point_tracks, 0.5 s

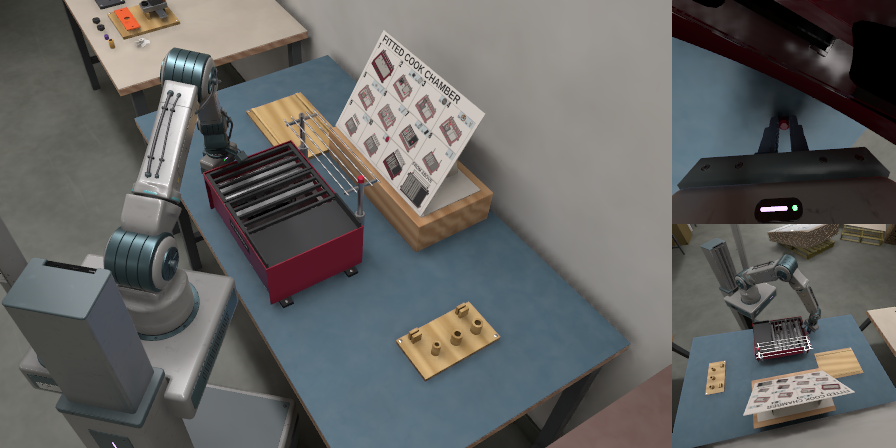R -319 -114 1785, 0 68 73, -50 63 -59, 14. Base. Camera 1252, 0 -68 -74
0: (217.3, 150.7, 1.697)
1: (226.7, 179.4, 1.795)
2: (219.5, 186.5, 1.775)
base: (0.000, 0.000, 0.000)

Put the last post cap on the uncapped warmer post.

0: (217.3, 134.0, 1.655)
1: (225.2, 165.6, 1.749)
2: (221.5, 170.0, 1.737)
